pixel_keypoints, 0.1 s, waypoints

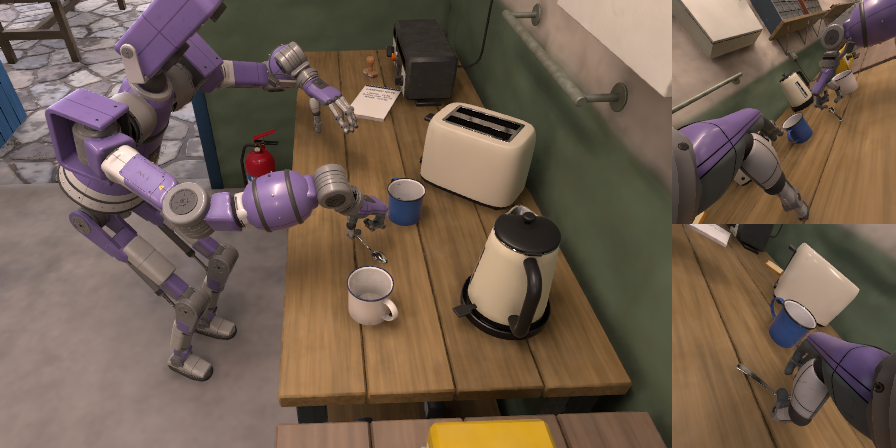R 69 21 1167, 1 75 66, 80 -40 44, 13, tips 18 27 107, 18 67 108, 6 44 74, -10 40 66. L -9 -257 1331, 27 87 42, -68 -13 72, 96, tips 15 12 123, 21 -106 124, 4 -106 125, -13 -107 122. Camera 1691, -2 -75 -66

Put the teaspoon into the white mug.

R530467519524529517534521517t500499500i500500500m500500500r500500500 L483292500
